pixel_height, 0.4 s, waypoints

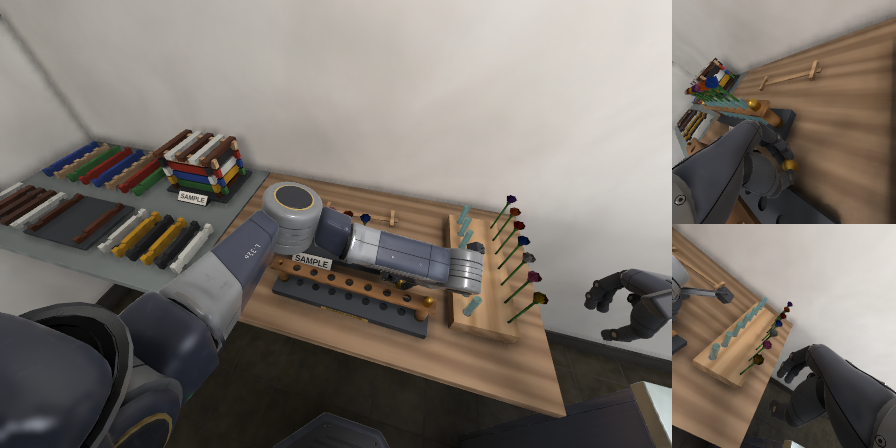R 423 404 174, 0 100 0, 28 0 96, 33, tips 15 23 124, 24 70 125, 6 70 125, -10 40 66, -22 39 60. L 162 586 349, 0 100 0, 54 0 -84, 11, tips 15 -33 124, 24 -59 126, 6 -59 125, -10 -40 62, -21 -40 55. Base. Camera 630, 0 73 68, 100 0 0

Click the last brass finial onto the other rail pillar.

R604318226500500500501t500499500i500501500m500500500r500499499l500500500 L386260122500521500489t501488497i499507498m500504498r500499496l500500497 B501500500
